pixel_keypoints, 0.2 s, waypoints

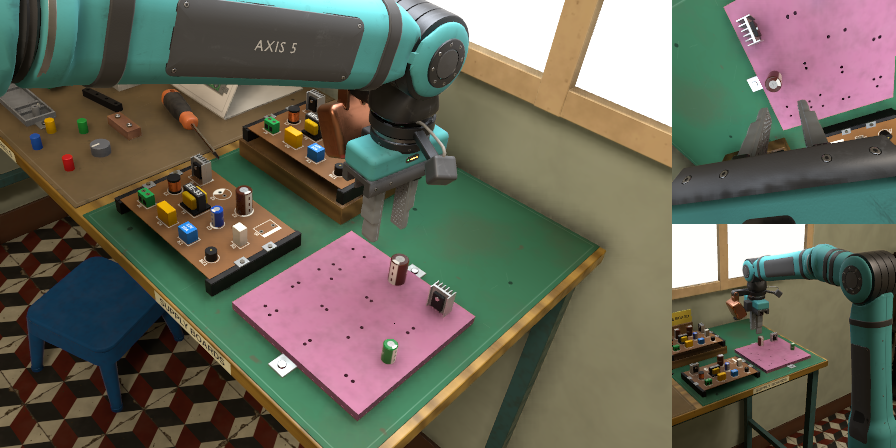R 59 -1 769, -7 77 64, -80 34 -50, 35. Camera 561, 7 -77 -63

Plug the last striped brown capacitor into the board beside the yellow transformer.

R582403503581514504551543499
